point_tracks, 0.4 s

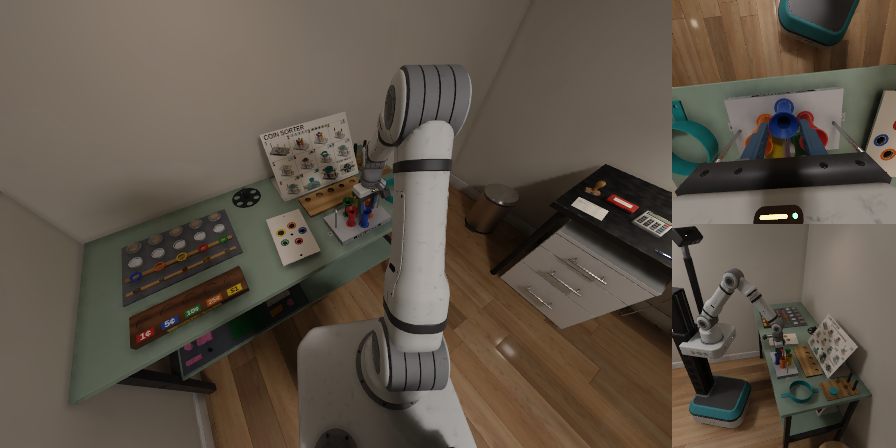R 116 -62 857, 0 64 77, -85 40 -33, 44. Base. Camera 748, 0 -64 -77
0: (369.0, 182.5, 0.764)
1: (372.1, 203.7, 0.868)
2: (358.5, 210.1, 0.846)
base: (0.000, 0.000, 0.000)

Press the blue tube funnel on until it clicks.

0: (368.9, 183.0, 0.766)
1: (371.3, 204.5, 0.868)
2: (359.1, 210.1, 0.849)
